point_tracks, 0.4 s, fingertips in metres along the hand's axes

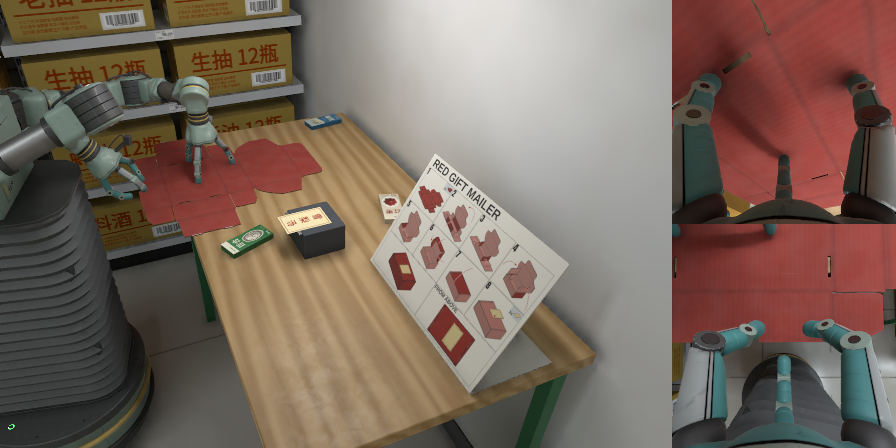R -561 -104 1504, 53 54 66, -4 79 -61, 50, tips 0 -33 147, 28 16 146, -28 16 146. L -402 -180 1657, 0 81 58, 91 -24 33, 142, tips 0 81 147, 71 -41 147, -72 -41 146. Base. Camera 828, 0 -82 -58
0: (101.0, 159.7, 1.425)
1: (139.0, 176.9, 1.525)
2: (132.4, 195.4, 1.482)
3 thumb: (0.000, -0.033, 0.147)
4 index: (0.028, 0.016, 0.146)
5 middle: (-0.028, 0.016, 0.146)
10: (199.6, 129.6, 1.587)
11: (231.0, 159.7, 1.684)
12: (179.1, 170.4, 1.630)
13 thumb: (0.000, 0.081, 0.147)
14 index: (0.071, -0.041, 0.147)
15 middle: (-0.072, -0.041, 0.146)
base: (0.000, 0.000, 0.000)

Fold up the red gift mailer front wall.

0: (115.7, 162.0, 1.471)
1: (151.7, 178.4, 1.571)
2: (145.5, 196.5, 1.529)
4 index: (0.029, 0.016, 0.146)
5 middle: (-0.028, 0.017, 0.146)
10: (199.6, 135.0, 1.598)
11: (229.2, 165.0, 1.694)
12: (180.5, 175.1, 1.642)
14 index: (0.065, -0.043, 0.148)
15 middle: (-0.066, -0.041, 0.148)
